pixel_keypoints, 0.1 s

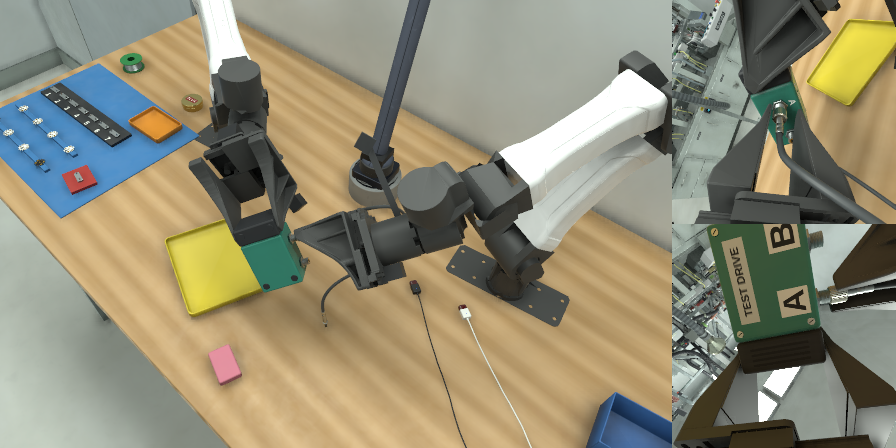R -102 7 670, 7 75 -66, 92 -30 -24, 60. L -40 12 681, -92 29 25, 28 7 96, 24. Camera 719, 2 -64 -77

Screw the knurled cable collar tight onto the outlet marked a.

R425415501399518499445496503 L551473498471514487463512507
